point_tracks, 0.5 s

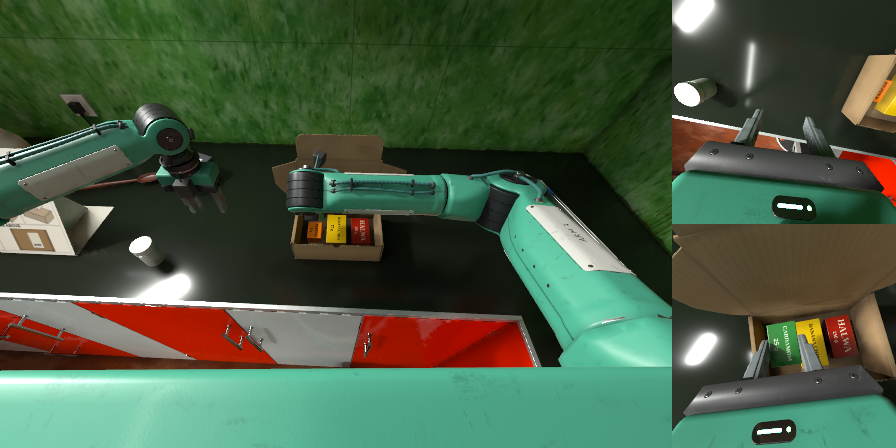R -50 -45 683, 3 6 100, 100 3 -3, 41. L -310 -41 620, 0 61 79, 100 0 1, 60. Base. Head 0 52. Camera 653, 0 -61 -79
0: (310.9, 199.1, 0.563)
1: (304.9, 205.8, 0.684)
2: (327.6, 206.5, 0.682)
10: (184.7, 167.3, 0.525)
11: (223.9, 206.0, 0.620)
12: (191.0, 206.1, 0.620)
base: (0.000, 0.000, 0.000)
head: (-0.005, 0.905)

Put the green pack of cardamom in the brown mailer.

0: (303.7, 201.3, 0.578)
1: (299.2, 207.3, 0.698)
2: (320.6, 207.8, 0.697)
10: (185.1, 167.1, 0.525)
11: (224.2, 205.9, 0.620)
12: (191.2, 206.0, 0.619)
